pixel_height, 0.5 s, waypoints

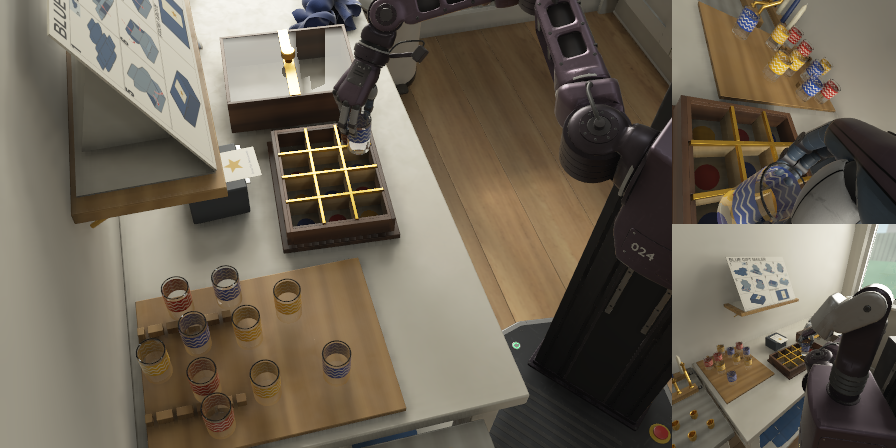R 43 958 979, 0 100 0, -58 0 -82, 38, tips 13 15 104, 20 65 105, 6 65 105, -9 36 47, -19 35 43. Base. Camera 1102, 0 79 61, 100 0 0

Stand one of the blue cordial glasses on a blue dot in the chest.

R357145080499500501486t501515497i500493499m500493498r501499500l500500500 B500500500
